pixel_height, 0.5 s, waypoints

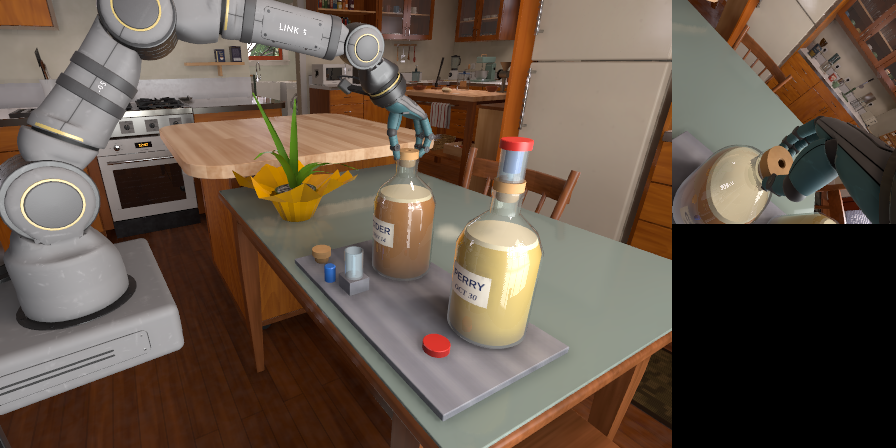R 135 161 730, 4 100 1, 90 -4 43, 32, tips 12 16 104, 17 61 105, 3 61 104. Base. Camera 423, 0 39 92, 100 1 0

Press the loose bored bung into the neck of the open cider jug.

R407149266499500502485t509551468i499463482m501479492 B500500500
